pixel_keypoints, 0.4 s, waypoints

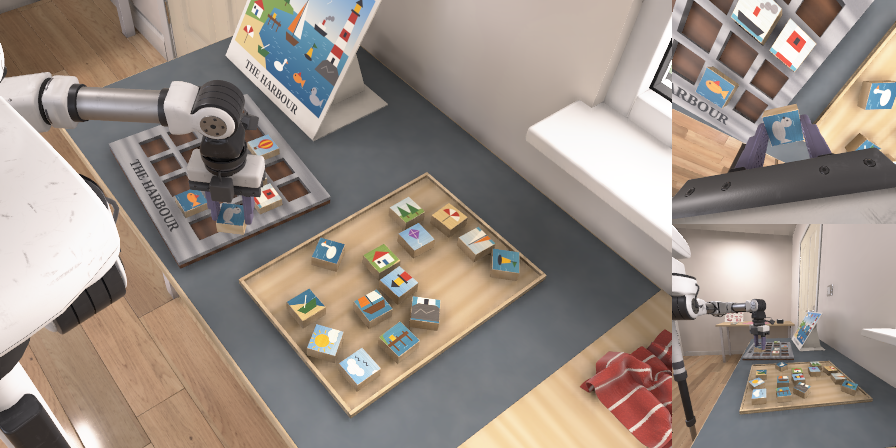R -170 -17 1183, -2 64 76, 99 11 -7, 44. Base. Camera 982, 3 -64 -76

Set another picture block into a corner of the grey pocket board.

R361396519354481509385465526 B500500500
